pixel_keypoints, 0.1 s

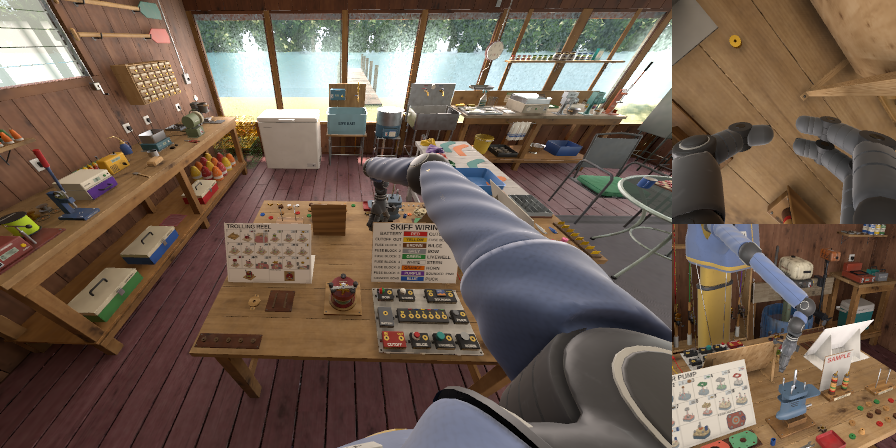R 233 29 1210, 5 88 48, -70 38 -61, 24, tips 0 -24 159, 15 23 160, -15 22 161. Base. Camera 934, 0 -77 -64

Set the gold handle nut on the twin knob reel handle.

R550480510551507512547513509t500500500i500500500m500500500 B500500500
